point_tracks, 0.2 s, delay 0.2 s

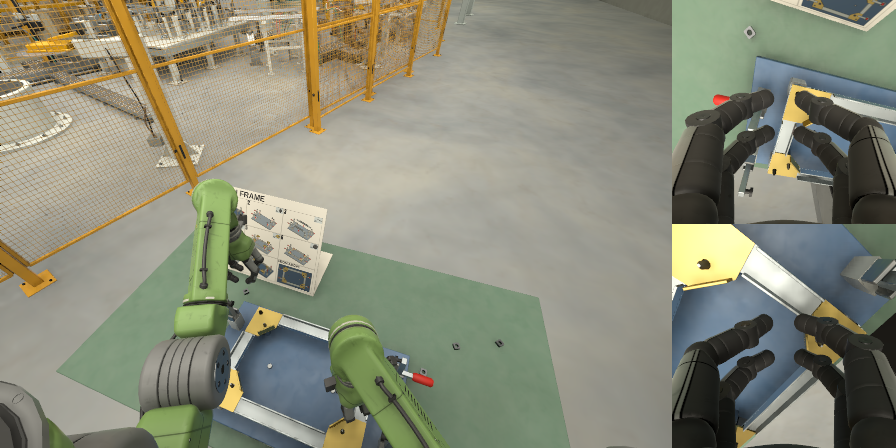R 30 374 601, 0 73 69, 32 65 -69, 18, tips 19 -17 146, 18 17 146, -18 17 146, -18 -17 146. L -243 130 725, 0 72 70, 99 8 -8, 17, tips 18 17 146, 18 -17 146, -18 -16 146, -18 17 146. Base. Camera 1677, 0 -71 -70
0: (350.7, 375.0, 0.518)
1: (345.7, 384.7, 0.614)
2: (351.7, 403.4, 0.588)
3: (0.019, -0.017, 0.146)
4: (0.018, 0.017, 0.146)
5: (-0.018, 0.017, 0.146)
6: (-0.018, -0.017, 0.146)
10: (230.9, 242.0, 0.641)
11: (249.8, 273.0, 0.723)
12: (236.1, 271.7, 0.726)
13: (0.018, 0.017, 0.146)
14: (0.018, -0.017, 0.146)
15: (-0.018, -0.016, 0.146)
16: (-0.018, 0.017, 0.146)
base: (0.000, 0.000, 0.000)

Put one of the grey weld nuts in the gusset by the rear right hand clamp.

0: (361.0, 356.3, 0.541)
1: (355.4, 367.3, 0.639)
2: (359.5, 385.1, 0.612)
3: (0.019, -0.016, 0.146)
4: (0.018, 0.018, 0.146)
10: (231.1, 241.9, 0.641)
11: (249.9, 272.9, 0.723)
12: (236.2, 271.6, 0.726)
13: (0.018, 0.017, 0.147)
14: (0.018, -0.018, 0.147)
15: (-0.018, -0.017, 0.146)
16: (-0.018, 0.018, 0.146)
